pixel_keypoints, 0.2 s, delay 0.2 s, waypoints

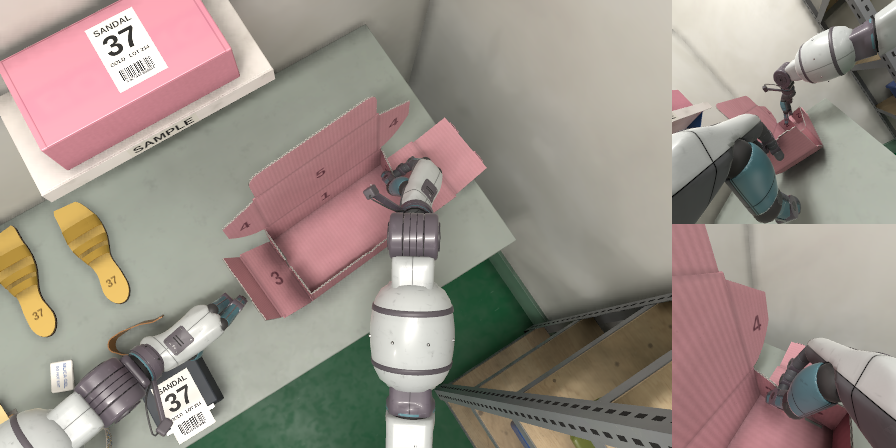R 124 -90 1245, -34 -7 94, 71 -68 21, 0, tips 41 52 153, 31 66 149, 8 44 93. L -209 174 1134, 24 -13 96, -69 68 26, 41, tips 21 -16 153, 22 -100 155, 8 -55 93. Base. Camera 1245, 0 -24 -97

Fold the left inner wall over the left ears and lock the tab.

R587440515555444513561434514t502523490i499486493m500500502 L383637499400626498419598501t500500500i500500500m500500499 B500500500
